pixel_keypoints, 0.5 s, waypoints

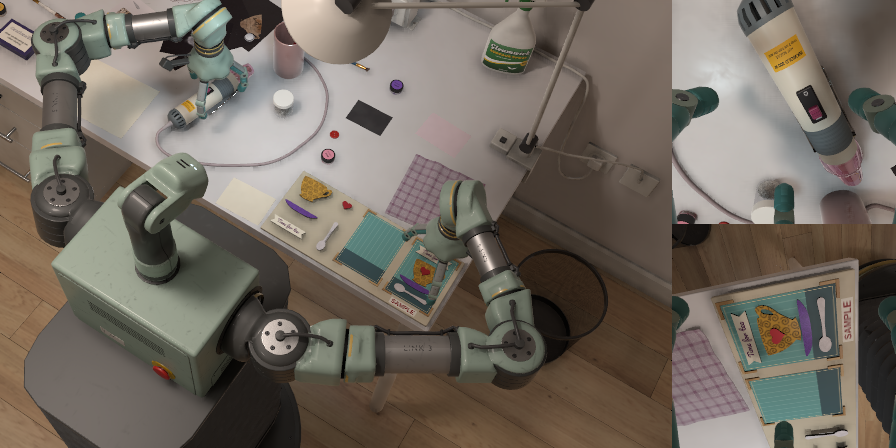R 200 75 1760, -8 47 88, -95 22 -21, 142, tips 0 -82 147, 71 41 147, -71 41 147. L -265 -285 1937, -7 46 88, -69 -66 29, 105, tips 0 60 146, 53 -30 147, -53 -30 146. Base. Camera 1678, 8 -47 -88

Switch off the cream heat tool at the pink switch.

R564493512584516512527555510t500517500i482490500m518490500 L378251500369290501404333493t500500500i500500500m501500500
